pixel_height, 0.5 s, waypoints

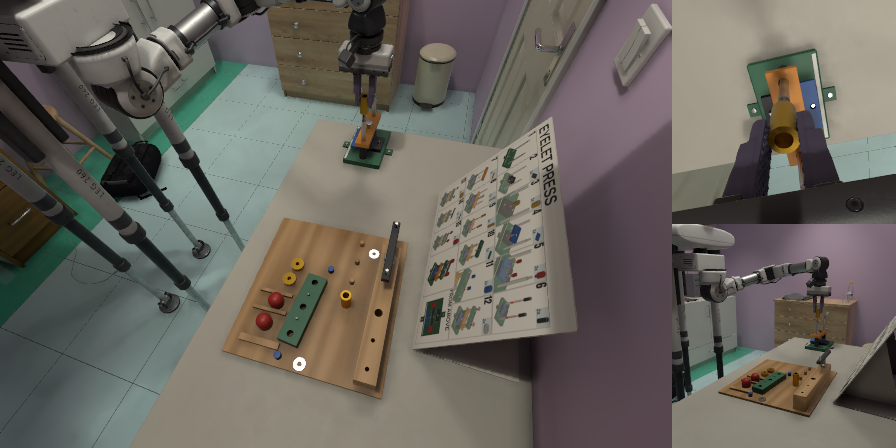R 50 434 690, 0 100 0, -95 0 30, 21. Base. Camera 639, -4 81 59, 100 5 0

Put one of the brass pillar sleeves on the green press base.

R363111168501501501479
